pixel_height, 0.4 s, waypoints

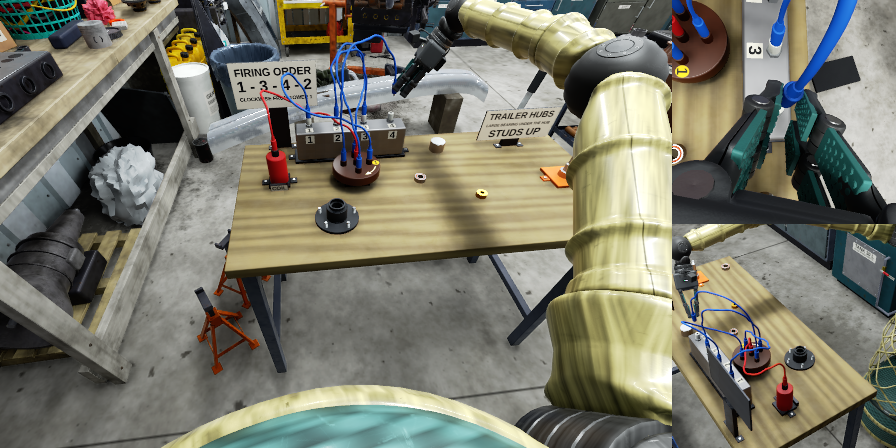R 202 395 961, -53 84 8, 17 2 99, 15. Base. Camera 619, 0 72 69, 100 0 0

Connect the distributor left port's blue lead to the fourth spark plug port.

R399091207502499504486 B500500500
